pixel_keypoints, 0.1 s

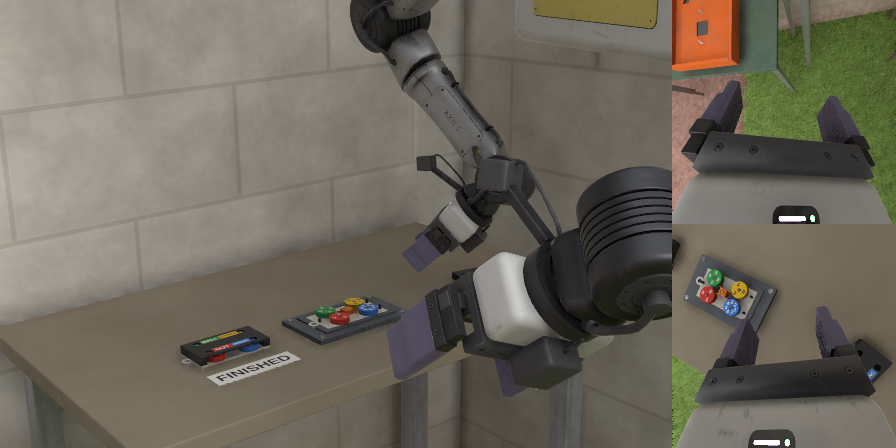R 135 41 1549, -68 60 42, 31 -28 91, 72. L 91 98 727, -56 49 66, 82 21 54, 94. Base. Camera 566, -3 -96 -28

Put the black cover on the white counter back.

R651468500586546511608523507 L741587500 B500500500
